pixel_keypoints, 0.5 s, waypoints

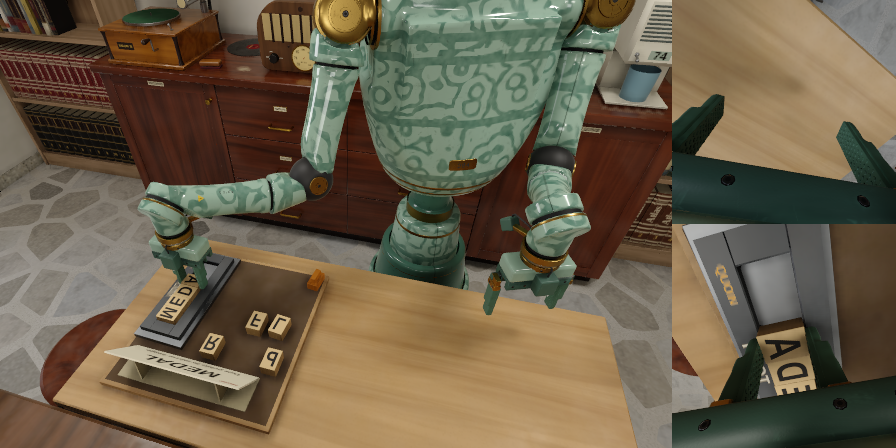R -313 122 899, 2 76 65, 95 19 -24, 41. L 343 149 769, 2 75 66, 99 -8 7, 110. Camera 725, -2 -75 -66

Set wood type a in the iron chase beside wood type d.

R342523502343577503372588499 L701551500
